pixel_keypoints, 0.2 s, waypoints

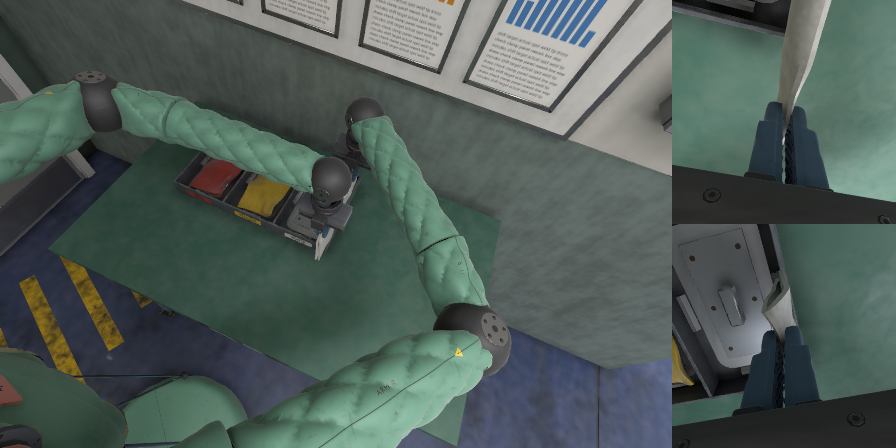R 44 -134 945, -11 51 85, 91 39 -12, 4. L -34 18 849, -10 51 86, 91 39 -12, 5. Base. Camera 1735, 10 -50 -86

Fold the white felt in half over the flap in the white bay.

R526360534517404531522408532 L496443539495485535489482534 B500500500
